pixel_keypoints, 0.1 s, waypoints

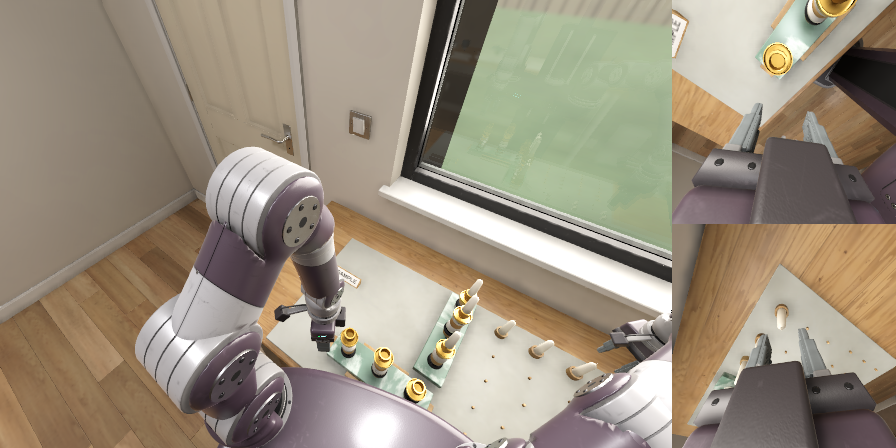R 688 335 678, 0 68 73, 18 72 -67, 41. L -26 264 667, -1 68 74, -6 73 -68, 60. Base. Camera 890, 0 -68 -74

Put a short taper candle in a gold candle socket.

R813675507 L487628500 B500500500
